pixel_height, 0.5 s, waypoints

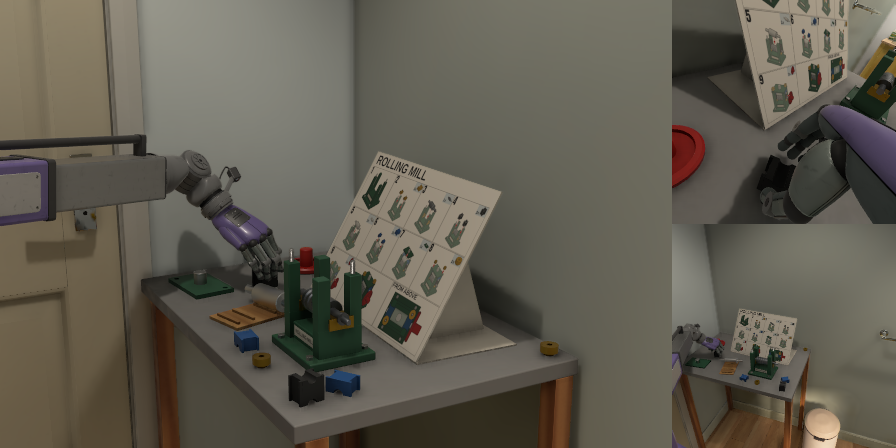R -138 509 1689, 25 93 28, 74 0 -68, 46, tips 15 17 122, 21 79 123, 4 77 123, -12 77 119, -28 79 107. Base. Camera 555, 0 25 97, 100 1 0

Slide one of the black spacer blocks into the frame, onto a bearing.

R266267037500500500485t500506500i500489500m500491500r500490500l501491501
